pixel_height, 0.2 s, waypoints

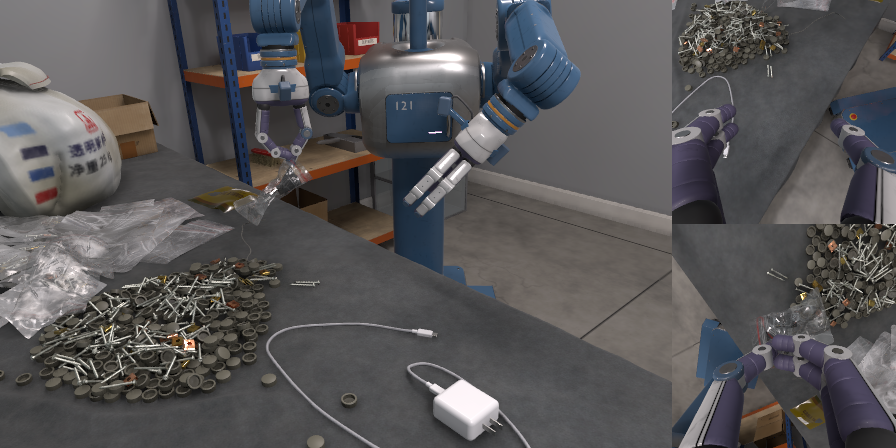R -106 248 883, -4 100 -6, -97 -6 -25, 0, tips 0 -11 148, 12 -4 136, -12 -4 136. L 122 291 775, -65 74 16, 35 11 93, 105, tips 0 62 145, 12 -60 147, -12 -60 147. Camera 450, -3 40 92, 100 7 0

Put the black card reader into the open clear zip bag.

R259158199498484505500t500503499i500498499m500497499 L425192159500500500501t500500500i500500500m500500500
